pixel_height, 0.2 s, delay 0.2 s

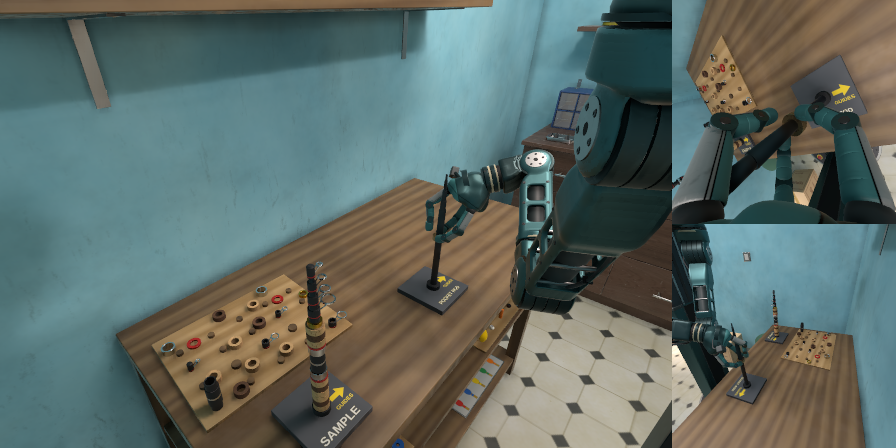R 223 445 745, -54 84 2, 79 52 -32, 26, tips 0 -17 150, 20 12 152, -20 12 152. Base. Camera 625, -2 49 87, 100 3 0

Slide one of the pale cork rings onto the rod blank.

R433256106499500500482t500499500i493495498m507496497 B500500500
